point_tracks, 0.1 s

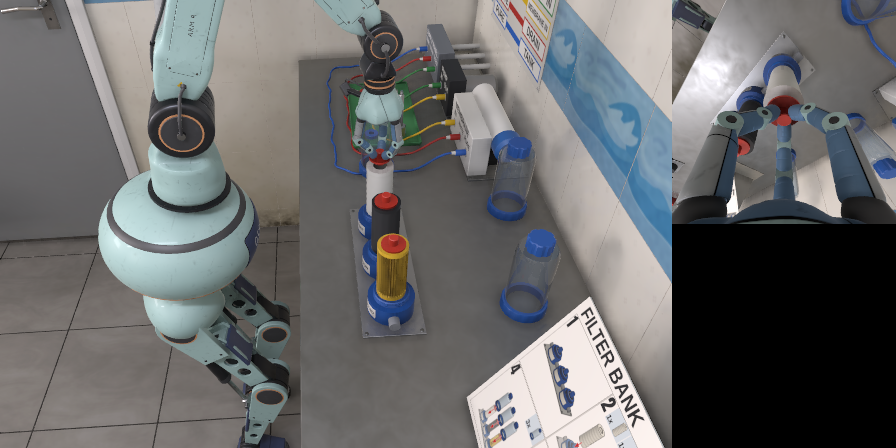R 92 -153 1207, 6 73 68, 95 -25 18, 12, tips 0 -14 146, 12 7 146, -12 7 146. Base. Camera 931, -3 -73 -68
0: (378.7, 99.6, 1.125)
1: (371.7, 151.5, 1.204)
2: (386.1, 148.1, 1.210)
3: (0.000, -0.014, 0.146)
4: (0.012, 0.007, 0.146)
5: (-0.012, 0.007, 0.146)
base: (0.000, 0.000, 0.000)

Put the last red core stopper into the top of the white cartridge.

0: (378.9, 105.2, 1.134)
1: (374.5, 155.8, 1.215)
2: (383.7, 153.6, 1.218)
3: (0.000, 0.000, 0.138)
4: (-0.006, -0.004, 0.135)
5: (0.005, -0.003, 0.135)
